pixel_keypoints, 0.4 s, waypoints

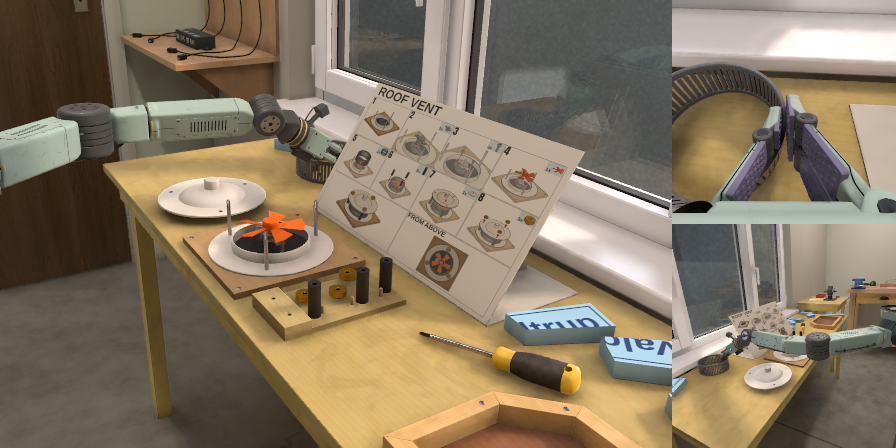R 21 -148 1605, 68 33 65, 55 34 -76, 4. Base. Camera 568, 1 -92 -40

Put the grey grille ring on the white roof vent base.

R470322458504356460509360463 B500500500
